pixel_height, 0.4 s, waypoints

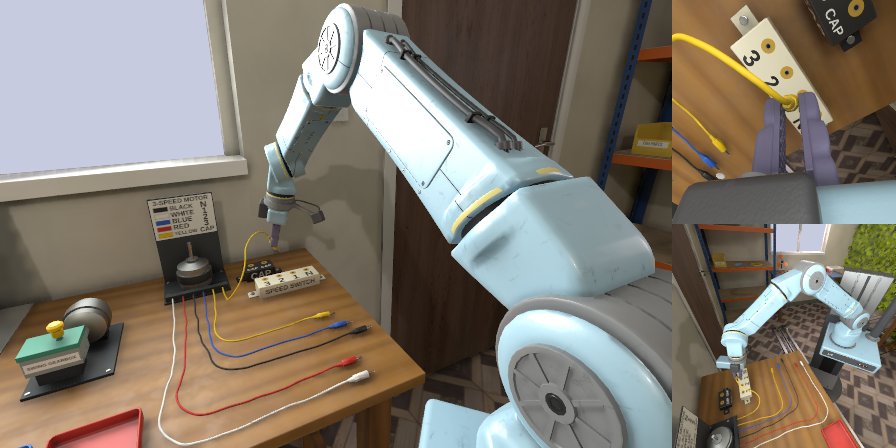R -152 306 729, -22 97 5, -5 -6 100, 10. Base. Camera 431, -1 35 94, 100 3 0

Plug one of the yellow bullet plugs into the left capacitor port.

R255244102493511549496 B500500500
